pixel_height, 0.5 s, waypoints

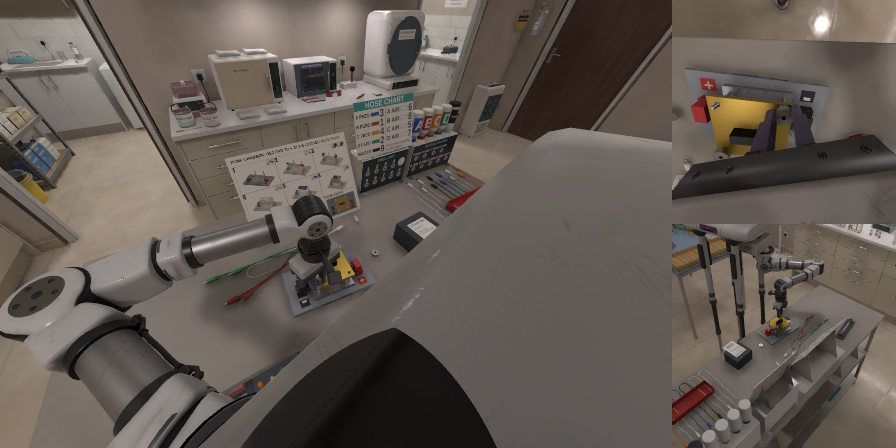R -47 504 311, -1 100 1, -72 0 -70, 22. Base. Camera 595, 0 69 72, 100 0 0

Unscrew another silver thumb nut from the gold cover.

R317281091500363499490 B500500500
